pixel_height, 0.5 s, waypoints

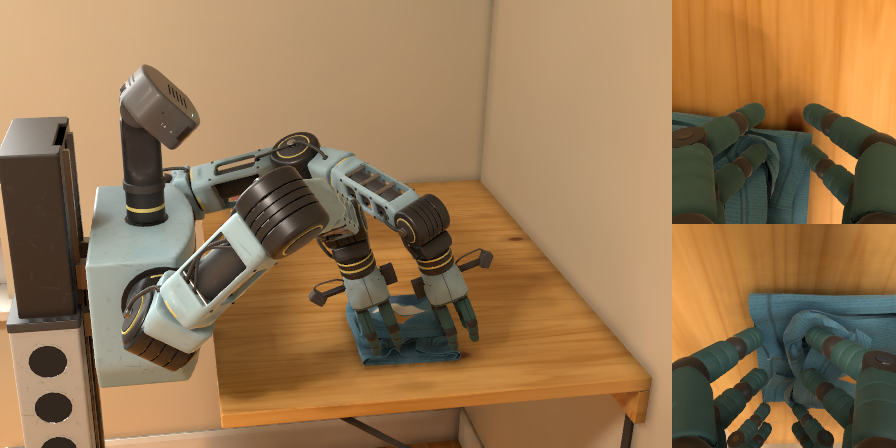R 86 796 1383, 32 95 6, -17 0 99, 30, tips 18 -22 131, 19 24 132, -19 21 131, -19 -22 131. L 215 796 1401, 33 94 5, 17 0 -99, 27, tips 19 21 131, 19 -22 131, -19 -22 131, -19 22 131. Base. Camera 835, 0 39 92, 100 -1 0

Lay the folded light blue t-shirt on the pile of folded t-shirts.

R387347040500500499498t500499500i500498500m500500500r500500500 L465341041500500500501t500500500i500500500m500500500r500500500 B500500500
